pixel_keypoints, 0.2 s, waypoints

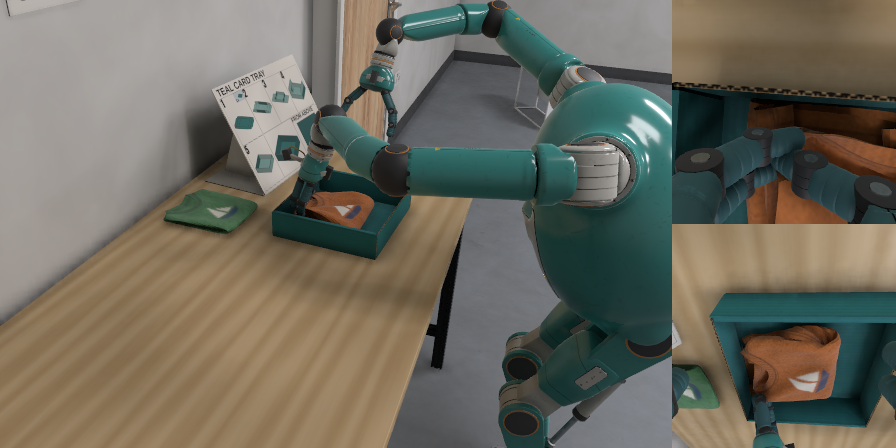R 75 -256 1614, -26 95 16, 92 29 -26, 124, tips 0 -71 146, 12 70 146, -12 70 146. L -86 -37 1499, -32 81 48, 35 -37 86, 0, tips 0 0 140, 12 4 141, -12 -7 146. Base. Camera 1548, 3 -87 -48

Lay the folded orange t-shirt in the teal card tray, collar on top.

R541281500502339501555362499t500500500i500500500m500500500 L478416502464479499460483499t500481488i500511494m500523488 B500500500
